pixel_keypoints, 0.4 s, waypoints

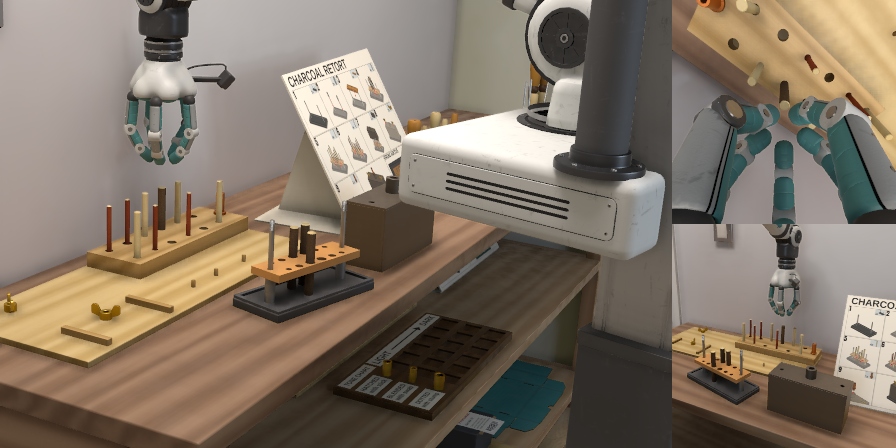R -273 -113 1769, -5 95 30, -66 19 -73, 24, tips 0 -20 147, 19 -6 147, 12 16 147, -12 16 147, -19 -6 147. Base. Camera 580, 6 -96 -29

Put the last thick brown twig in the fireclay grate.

R327342510336448509317454511t500500500i500500500m500500500r500500500l500500500 B500500500
